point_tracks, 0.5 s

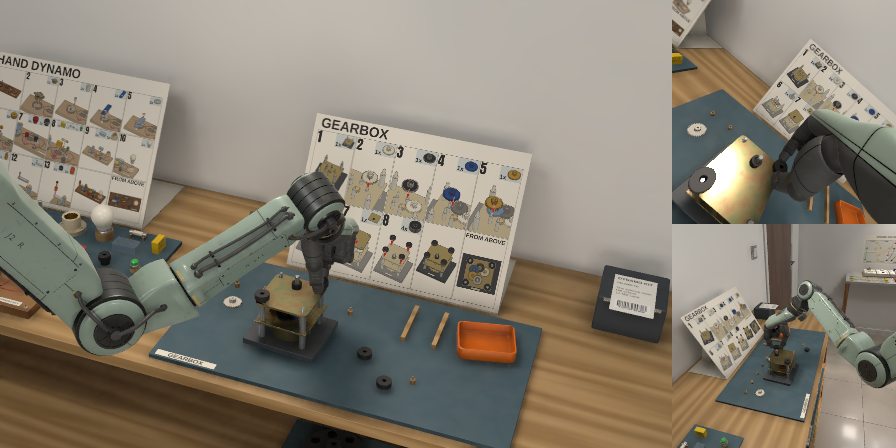R -25 93 1672, -4 84 54, 26 -51 82, 9, tips 20 37 148, 21 76 150, 8 54 75, -13 52 68. Camera 1944, 4 -85 -53
0: (322.5, 218.0, 1.607)
1: (318.2, 281.7, 1.660)
2: (322.9, 272.3, 1.684)
3: (0.020, 0.037, 0.148)
4: (0.021, 0.076, 0.150)
5: (0.008, 0.054, 0.075)
6: (-0.013, 0.052, 0.068)

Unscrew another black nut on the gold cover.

0: (324.1, 217.8, 1.606)
1: (323.5, 281.8, 1.659)
2: (318.3, 271.7, 1.683)
3: (0.020, 0.036, 0.148)
4: (0.021, 0.078, 0.150)
5: (0.008, 0.054, 0.076)
